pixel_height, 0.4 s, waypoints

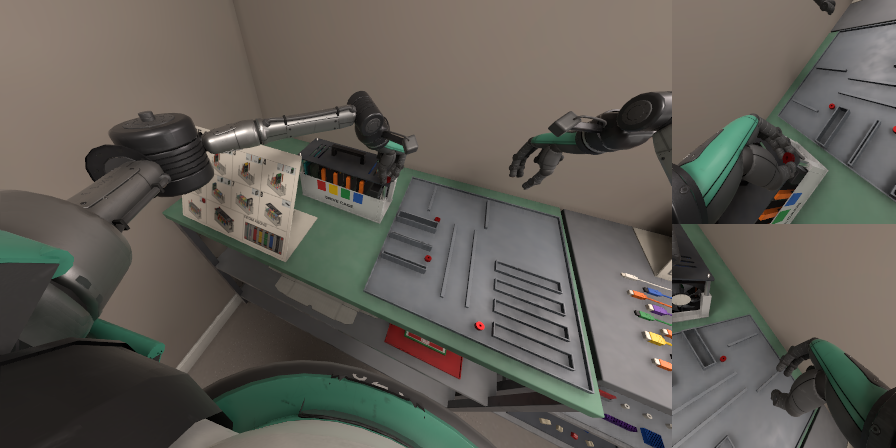R 433 335 417, 1 100 -1, 2 1 100, 28, tips 15 25 124, 24 68 125, 7 68 125, -10 40 66, -21 39 60. L 139 387 489, -2 100 0, -76 -1 -65, 10, tips 16 -31 123, 24 -56 126, 7 -56 125, -10 -40 62, -21 -39 56. Base. Head 17 49. Camera 570, -1 77 64, 100 1 0

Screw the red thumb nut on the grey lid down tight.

R522177236t500500500i500499500m500500500r500500500l500500500 L387176184499584499490t500491498i498509497m499506498r500500497l500500497 B500500500 E500499
